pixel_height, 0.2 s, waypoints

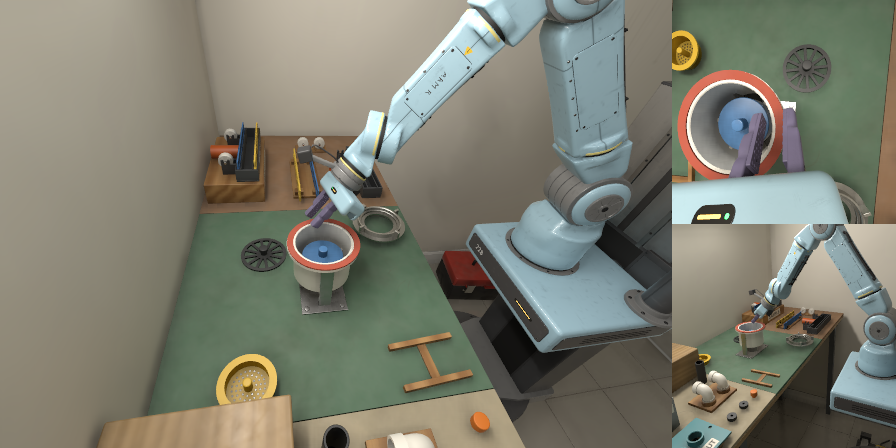R -15 377 466, -60 76 -25, -41 -3 91, 21. Camera 513, 5 65 76, 100 -8 0

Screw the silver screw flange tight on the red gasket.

R312211139
